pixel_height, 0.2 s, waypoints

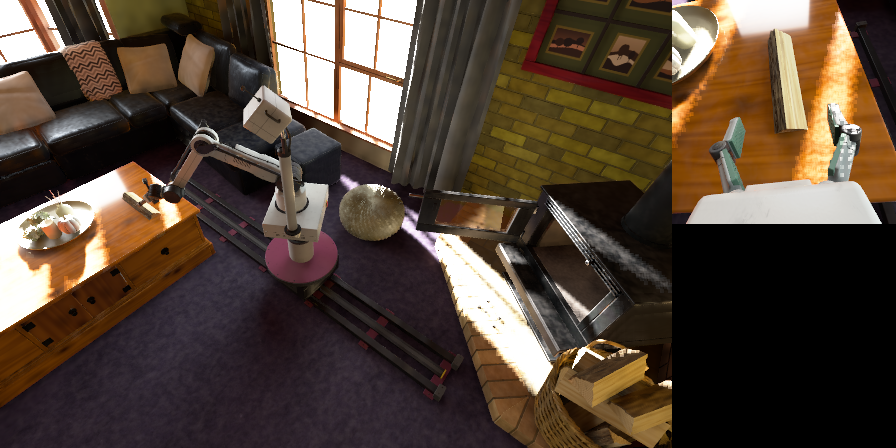R -1129 1450 1617, -59 66 46, 61 0 79, 106. Base. Camera 1602, 1 71 70, 100 -1 0

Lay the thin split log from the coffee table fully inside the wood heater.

R149202125500500500500 B500500500
